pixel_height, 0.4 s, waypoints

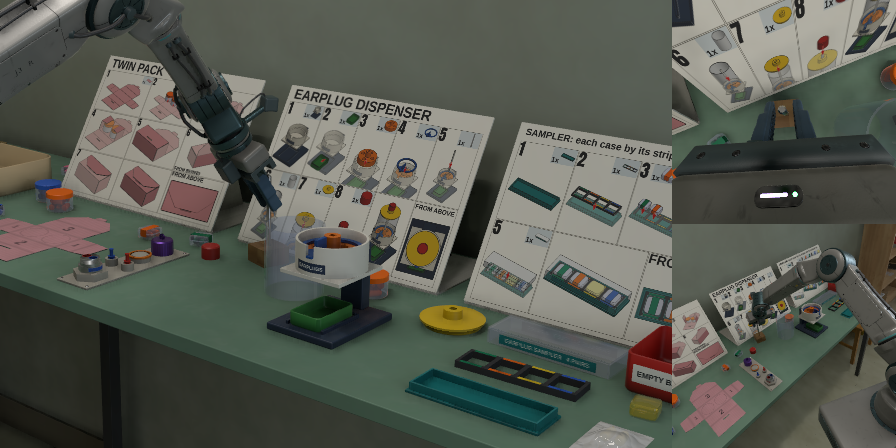R -99 514 1808, 44 84 31, 58 0 -81, 22. Camera 623, 1 29 96, 100 -3 0

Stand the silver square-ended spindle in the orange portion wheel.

R268196114500499500478
